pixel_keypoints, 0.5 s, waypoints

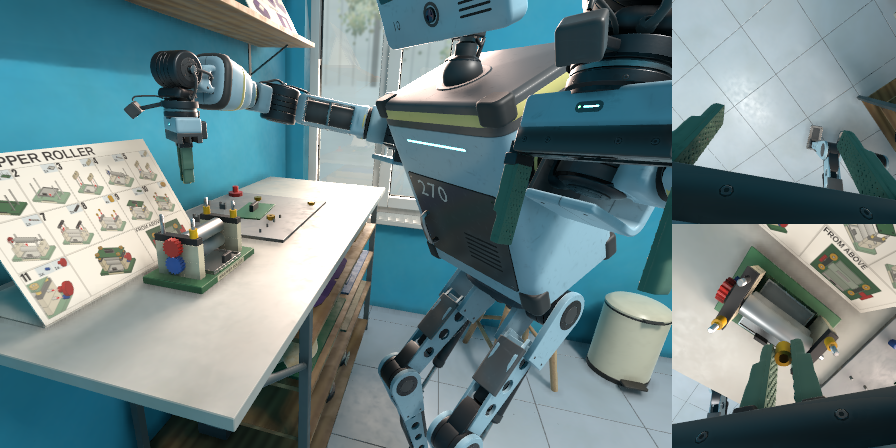R -317 -102 758, -4 95 32, -58 -28 77, 15. L 185 20 286, -18 97 16, -43 -22 88, 110. Base. Camera 370, 4 -95 -32

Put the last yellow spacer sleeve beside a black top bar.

R315340413322436424321434413 L773308499 B500500500
